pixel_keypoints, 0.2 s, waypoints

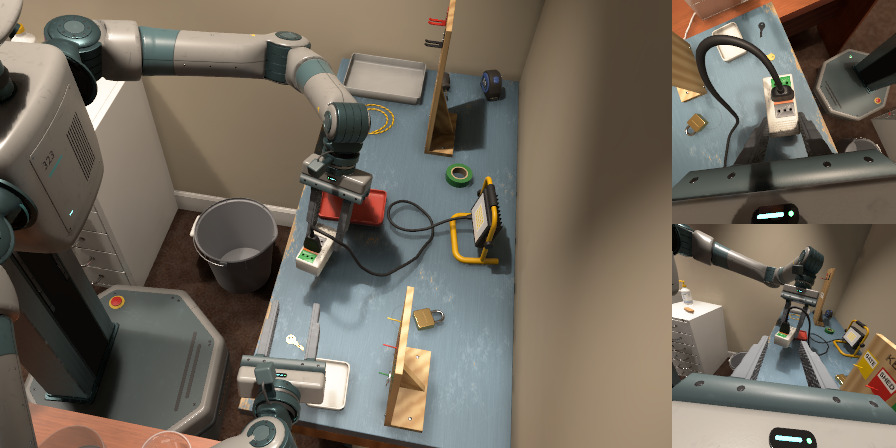R -69 149 1063, 9 -63 77, 100 7 -6, 58. L -24 30 1269, -17 82 54, -90 -35 25, 50. Camera 1131, 1 -61 -79

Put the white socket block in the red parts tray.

R448713500 L508434514483496517506518514
